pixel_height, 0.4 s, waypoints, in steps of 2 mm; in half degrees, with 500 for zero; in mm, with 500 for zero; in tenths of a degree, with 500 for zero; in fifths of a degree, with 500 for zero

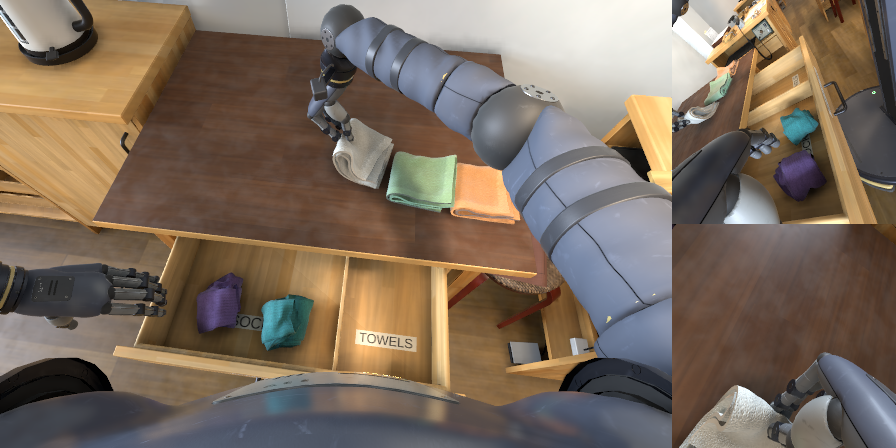R 12 537 497, 46 87 -17, -81 49 30, 5, tips 14 30 125, 23 50 126, 7 50 127, -13 48 122, -28 49 109. L -350 534 116, 0 100 0, -98 0 -18, 96, tips 15 22 118, 21 -115 119, 4 -115 120, -12 -116 116, -28 -113 96. Base. Head 0 62. Camera 1397, 0 88 47, 100 0 0

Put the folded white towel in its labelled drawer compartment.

R341096483500500499495t506539483i496479490m498487493r500499500l500500500 L074300480t500500500i500501500m500499500r500500500l500500500 B500500500
